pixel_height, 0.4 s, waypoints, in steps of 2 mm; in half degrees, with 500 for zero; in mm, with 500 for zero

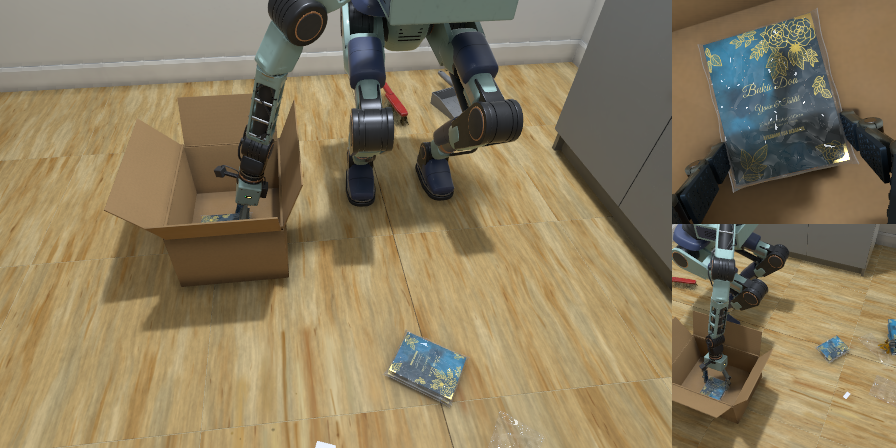R -278 931 934, -30 95 -3, -11 0 99, 110. Camera 951, 0 70 71, 100 0 0

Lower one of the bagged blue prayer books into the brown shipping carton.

R238224010501500500521
